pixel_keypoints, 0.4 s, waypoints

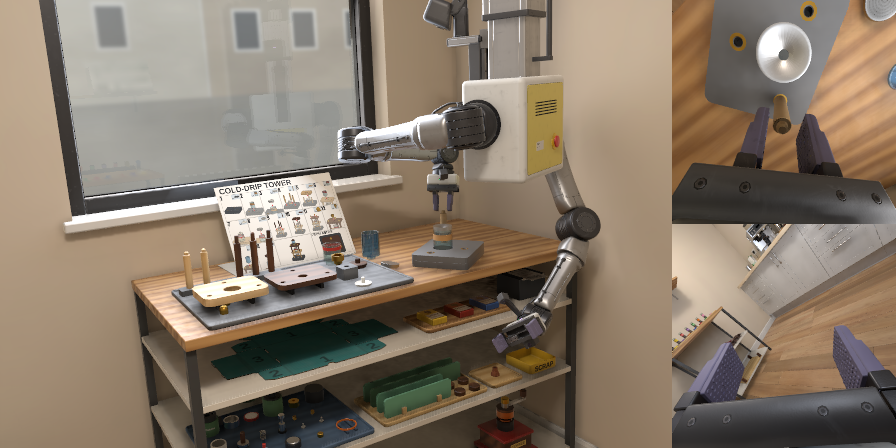R 467 297 1660, -57 16 -81, -68 46 57, 94. L 342 -54 2036, -3 100 -5, -94 -1 34, 32. Base. Camera 1344, -6 -98 -21

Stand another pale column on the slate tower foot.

R691649500 L592401488581457489600457485 B500500500
